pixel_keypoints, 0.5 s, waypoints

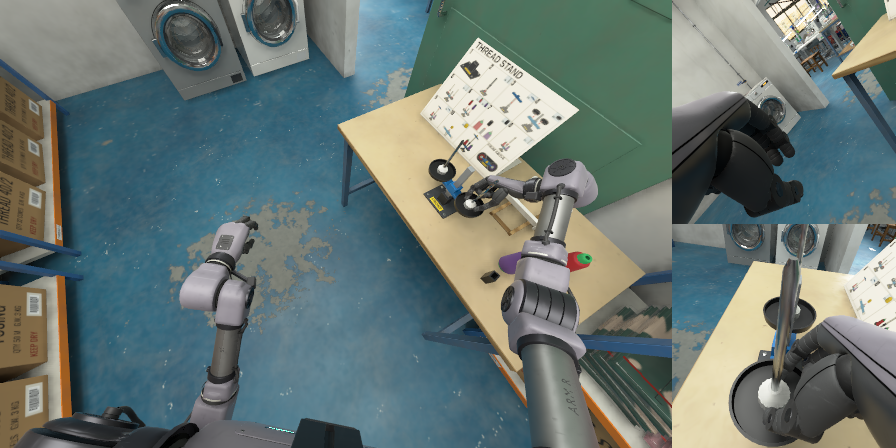R 437 -69 713, -42 52 74, -26 -85 45, 16, tips 15 24 124, 22 67 126, 5 43 74, -11 40 65, -27 37 59. L -247 31 661, 1 -4 100, -10 99 4, 25, tips 15 -27 124, 22 -67 125, 5 -67 125, -11 -40 66, -27 -38 59. Base. Head 9 67. Camera 739, 0 -40 -92

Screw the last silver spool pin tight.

R676451469634472504635465492t503522493i498478492m500500494r500500494l500500495 L397522499415524499416506499t500500500i500500500m500500500r500499499l500500500 B500500500
